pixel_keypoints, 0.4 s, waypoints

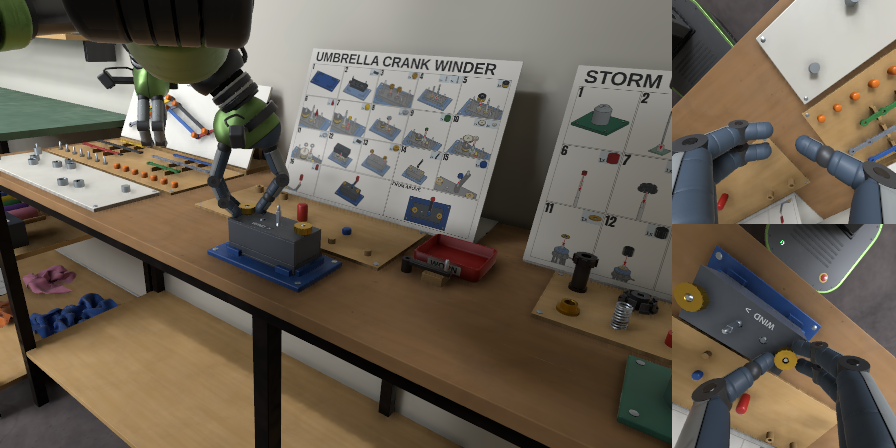R -129 -29 670, -6 93 37, -99 -1 -12, 20, tips 0 -19 144, 12 17 146, -12 19 146. L -327 -144 840, -5 93 36, -20 -37 91, 22, tips 0 20 130, 12 -19 131, -12 -19 130. Base. Camera 302, 5 -93 -37

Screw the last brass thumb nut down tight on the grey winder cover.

R410347499419465518405474480t500501500i500499499m500499500 L316280499324377502321385496t500500500i500500501m500500501 B500500500
